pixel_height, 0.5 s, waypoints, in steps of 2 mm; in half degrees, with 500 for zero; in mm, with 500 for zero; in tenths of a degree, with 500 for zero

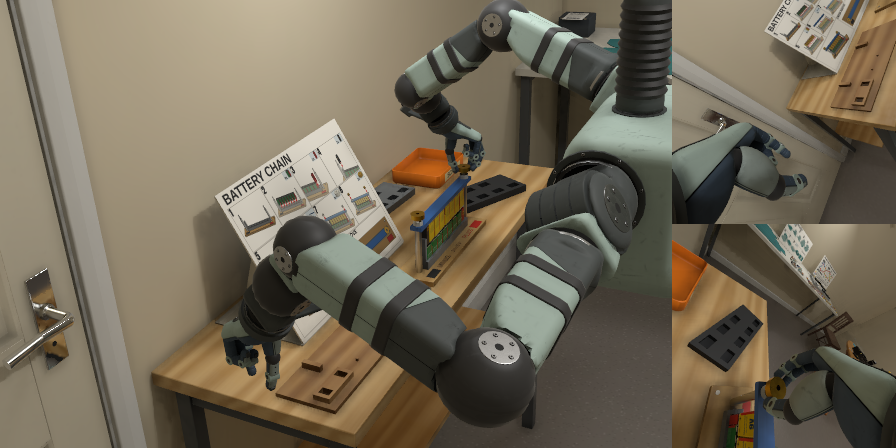R 224 680 1657, 0 100 0, 93 0 38, 24, tips 12 22 104, 20 58 105, 5 57 106, -9 36 47. L -140 630 880, 0 100 0, 64 -1 -77, 16, tips 13 -19 105, 13 -60 105, 5 -36 62, -9 -34 55. Base. Camera 1623, -3 43 90, 100 7 0

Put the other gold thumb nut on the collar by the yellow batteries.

R462165472500387499511t500495500i500504500m501506500r500499504 L259373497499500500501t500500500i500501500m501500499r500500499 B500500500
